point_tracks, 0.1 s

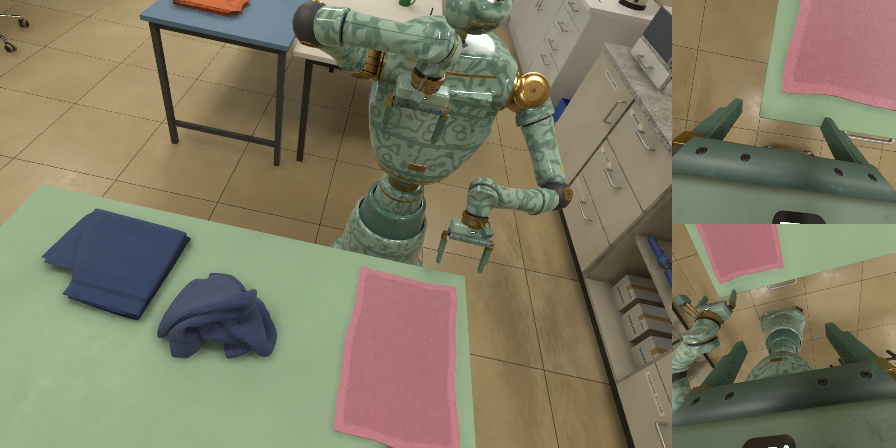R 173 -216 973, -14 67 73, -98 -21 0, 110. L 354 112 1181, -19 92 35, -97 -22 5, 110. Base. Camera 1756, 14 -66 -74
0: (423.6, 85.4, 0.885)
1: (435.2, 137.5, 0.973)
2: (381.4, 125.8, 0.973)
10: (471.6, 223.9, 1.138)
11: (436.4, 257.1, 1.184)
12: (481.3, 267.4, 1.177)
base: (0.000, 0.000, 0.000)

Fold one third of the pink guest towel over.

0: (423.7, 85.4, 0.885)
1: (435.2, 137.5, 0.973)
2: (381.4, 125.8, 0.973)
10: (463.7, 218.9, 1.134)
11: (429.5, 254.4, 1.167)
12: (474.9, 264.1, 1.163)
